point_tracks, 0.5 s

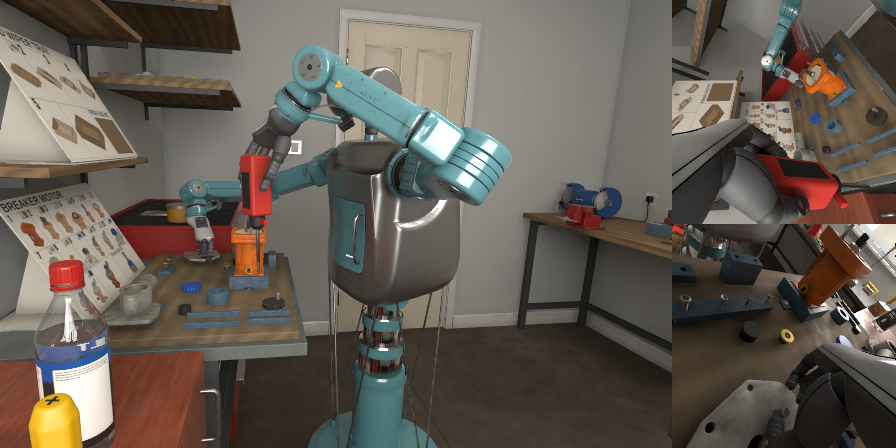R -414 113 1261, -12 94 31, 50 32 -80, 21, tips 17 21 106, 17 71 108, 6 44 69. L -142 -74 716, -32 95 -5, 62 17 -77, 36, tips 16 -21 124, 21 -72 126, 5 -72 126. Base. Camera 392, 3 -98 -19
0: (204.5, 222.8, 1.224)
1: (202.4, 256.1, 1.278)
2: (205.6, 261.3, 1.245)
3: (0.017, 0.021, 0.106)
4: (0.017, 0.071, 0.108)
5: (0.006, 0.044, 0.069)
10: (277.5, 119.4, 0.722)
11: (263.4, 183.3, 0.695)
12: (248.8, 180.5, 0.738)
13: (0.016, -0.021, 0.124)
14: (0.021, -0.072, 0.126)
15: (0.005, -0.072, 0.126)
base: (0.000, 0.000, 0.000)

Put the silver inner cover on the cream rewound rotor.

0: (205.4, 194.1, 1.184)
1: (206.2, 230.4, 1.235)
2: (206.2, 233.5, 1.211)
3: (0.017, 0.029, 0.104)
4: (0.019, 0.062, 0.104)
5: (0.006, 0.044, 0.064)
10: (277.9, 118.8, 0.722)
11: (261.7, 182.2, 0.701)
12: (251.0, 180.2, 0.732)
13: (0.017, -0.047, 0.117)
14: (0.020, -0.053, 0.120)
15: (0.005, -0.064, 0.124)
